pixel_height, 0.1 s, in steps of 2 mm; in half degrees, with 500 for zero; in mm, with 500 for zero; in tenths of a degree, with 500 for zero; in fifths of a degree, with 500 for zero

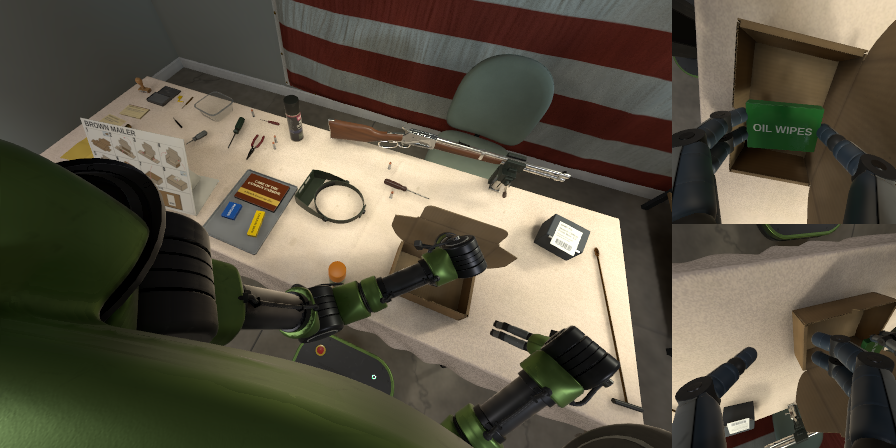R 440 713 80, -11 92 37, -88 -27 39, 60, tips 0 -39 145, 12 38 147, -12 38 146. L 288 750 283, -3 100 -3, 29 3 96, 73, tips 0 44 145, 12 -46 146, -12 -46 146. Base. Head 24 60. Camera 1627, 0 87 50, 100 0 0

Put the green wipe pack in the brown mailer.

R510336457500500500501t500500500i500500500m500500500 L451278425503511494485t500471495i500525497m500526496 B500500500 E499500
